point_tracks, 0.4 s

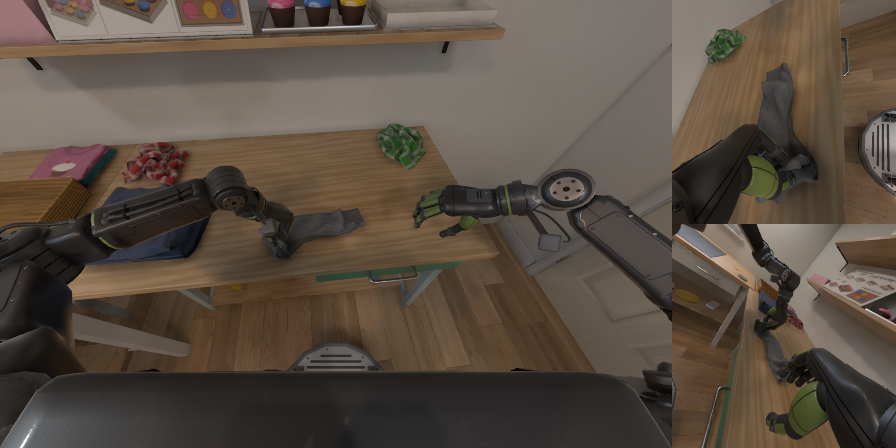R 221 8 518, -29 48 83, -91 -40 -9, 52, tips 15 13 124, 21 80 125, 4 81 126, -12 81 122, -28 82 109. L -154 44 599, -21 72 66, -68 38 -63, 1, tips 15 -35 125, 21 -52 126, 3 -51 126, -12 -48 122, -28 -49 109. Base. Head 0 54. Camera 1419, 0 -58 -81
0: (472.2, 196.6, 0.418)
1: (444.3, 232.5, 0.521)
2: (417.0, 220.1, 0.515)
3: (0.015, 0.013, 0.124)
4: (0.021, 0.080, 0.125)
5: (0.004, 0.081, 0.126)
6: (-0.012, 0.081, 0.122)
7: (-0.028, 0.082, 0.109)
10: (279.0, 204.8, 0.519)
11: (273.9, 241.1, 0.592)
12: (280.5, 237.7, 0.606)
13: (0.015, -0.035, 0.125)
14: (0.021, -0.052, 0.126)
15: (0.003, -0.051, 0.126)
16: (-0.012, -0.048, 0.122)
17: (-0.028, -0.049, 0.109)
base: (0.000, 0.000, 0.000)
head: (-0.002, 0.949)

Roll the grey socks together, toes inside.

0: (472.2, 196.6, 0.418)
1: (444.2, 232.5, 0.521)
2: (417.0, 220.1, 0.515)
3: (0.016, 0.013, 0.125)
4: (0.022, 0.080, 0.126)
7: (-0.028, 0.082, 0.110)
10: (292.0, 201.0, 0.545)
11: (278.8, 238.1, 0.604)
12: (284.8, 236.1, 0.618)
13: (0.020, -0.072, 0.107)
14: (0.019, -0.029, 0.115)
15: (0.005, -0.041, 0.120)
16: (-0.012, -0.047, 0.121)
head: (0.001, 0.948)
